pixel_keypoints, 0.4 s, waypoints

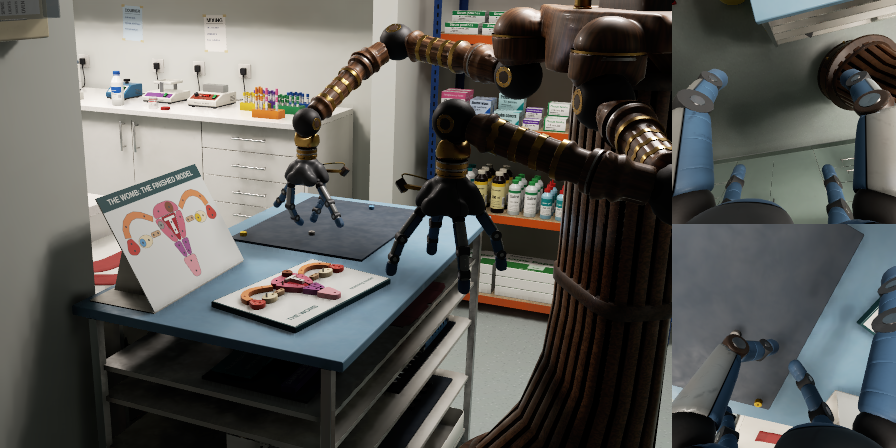R -86 -17 2447, -1 96 29, -75 18 -64, 27, tips 0 -24 179, 146 0 158, 0 23 179, -142 0 161. L 216 80 1626, -1 96 29, -16 -28 95, 195, tips 0 110 179, 110 0 179, 0 -110 179, -110 0 179. Base. Camera 774, 1 -96 -29

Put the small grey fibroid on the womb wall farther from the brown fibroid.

R475429539482485539467489539m500500500r498500498 L612471500 B500500500
